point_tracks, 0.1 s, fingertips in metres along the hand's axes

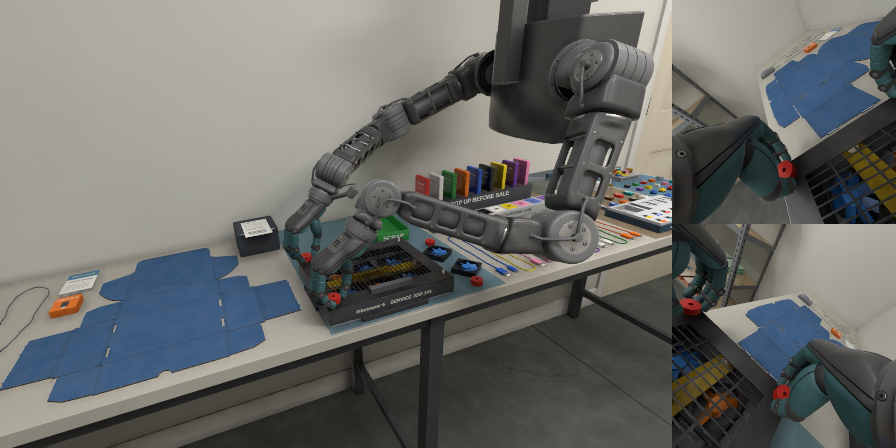R -74 78 934, 6 92 39, -85 25 -46, 19, tips 16 30 125, 21 63 125, 4 65 126, -12 59 121. L -6 145 760, 7 92 39, 93 -20 32, 21, tips 14 -28 124, 21 -64 125, 4 -64 126, -12 -59 122. Base. Camera 1292, -6 -92 -38
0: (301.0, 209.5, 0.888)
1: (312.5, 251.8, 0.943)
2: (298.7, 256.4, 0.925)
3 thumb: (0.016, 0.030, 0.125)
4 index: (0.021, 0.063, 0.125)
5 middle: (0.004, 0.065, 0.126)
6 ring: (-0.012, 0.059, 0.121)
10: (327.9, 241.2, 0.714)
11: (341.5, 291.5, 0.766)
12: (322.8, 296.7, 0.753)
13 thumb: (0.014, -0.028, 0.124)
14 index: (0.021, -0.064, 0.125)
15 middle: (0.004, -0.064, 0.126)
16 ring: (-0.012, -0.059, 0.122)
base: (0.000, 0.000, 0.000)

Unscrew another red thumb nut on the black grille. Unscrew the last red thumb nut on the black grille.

0: (300.7, 208.5, 0.886)
1: (309.5, 251.8, 0.938)
2: (301.1, 254.6, 0.927)
3 thumb: (0.015, 0.043, 0.121)
4 index: (0.021, 0.057, 0.123)
5 middle: (0.004, 0.061, 0.125)
6 ring: (-0.012, 0.059, 0.122)
10: (327.8, 240.3, 0.712)
11: (337.9, 291.8, 0.762)
12: (326.3, 295.1, 0.753)
13 thumb: (0.016, -0.035, 0.122)
14 index: (0.020, -0.059, 0.124)
15 middle: (0.004, -0.059, 0.124)
